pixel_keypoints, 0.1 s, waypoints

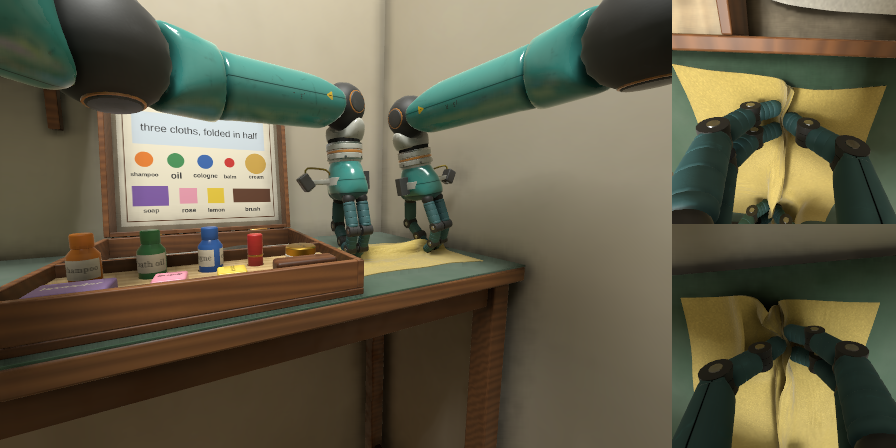R 175 37 526, 20 97 16, 40 7 -91, 0, tips 0 -6 143, 12 7 145, -12 11 144. L 22 45 468, 5 99 11, -40 -8 91, 0, tips 0 7 143, 12 -10 145, -12 -8 145. Base. Head 0 7. Camera 116, 0 -99 -12

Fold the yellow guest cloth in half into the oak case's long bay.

R580437503586528503593530503t500512493i500489495m500489496 L508435502508538503514542503t500488493i500512496m500510496 B500500500 E496503
